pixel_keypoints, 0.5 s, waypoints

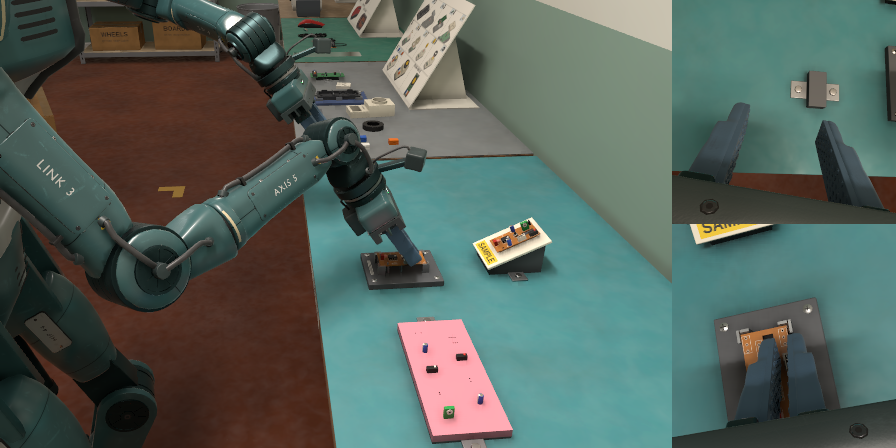R 108 42 898, 55 71 44, 10 47 -88, 8. L -12 -139 1041, 58 73 35, -4 46 -89, 50. Base. Camera 494, 1 -89 -46

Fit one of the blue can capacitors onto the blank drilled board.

R531434476572517484578537471 L449290500 B500500500
